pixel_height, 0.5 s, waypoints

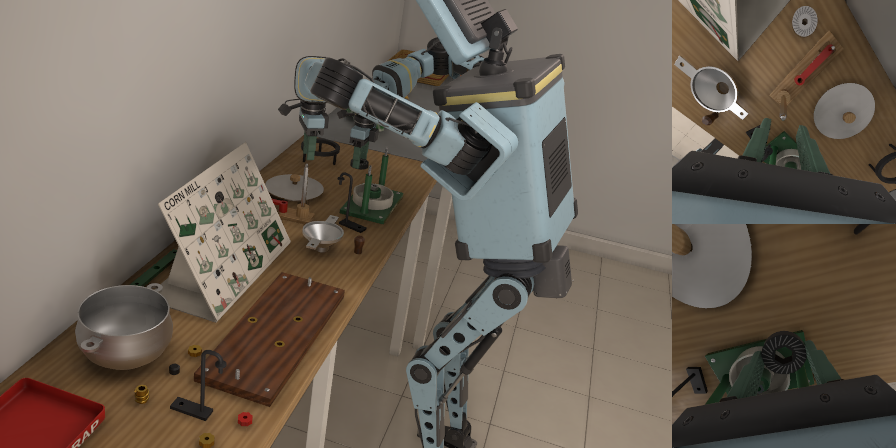R 168 916 2167, 0 100 0, 37 0 93, 56. L 6 810 1940, 1 100 0, -24 0 97, 36. Base. Camera 1020, 5 47 88, 99 -10 0

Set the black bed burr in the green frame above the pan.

R373173101499461499490 L308151212500500500500 B500500500
